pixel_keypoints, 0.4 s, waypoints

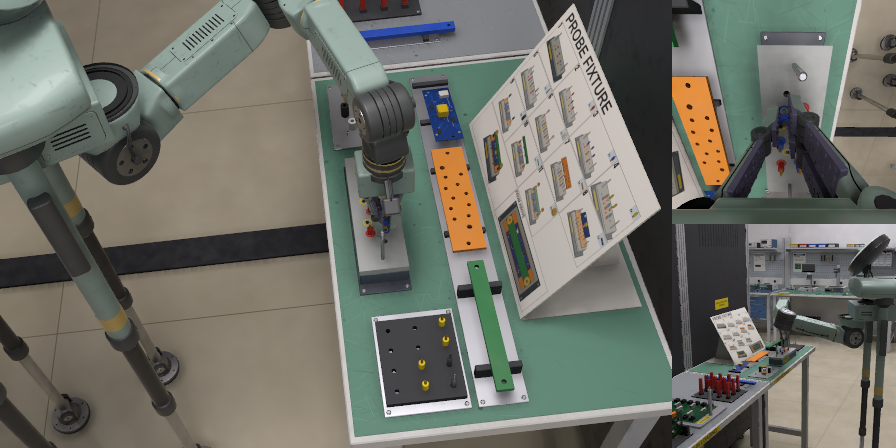R 80 -7 1283, 6 59 81, -99 11 -1, 8. Camera 1918, -6 -59 -81

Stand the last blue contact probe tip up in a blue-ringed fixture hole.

R547429509554499508542501508
